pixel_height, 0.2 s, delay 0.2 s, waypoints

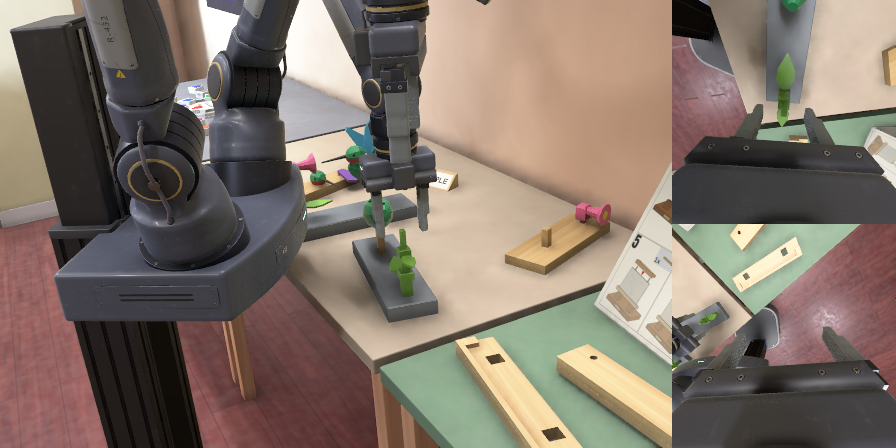R 51 233 782, 0 100 0, -17 0 -98, 110. L 56 482 1107, 0 100 0, 98 0 18, 59. Base. Camera 633, -4 39 92, 99 10 0

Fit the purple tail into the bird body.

R405132400500500500500 L397198194500501500538 B501500499
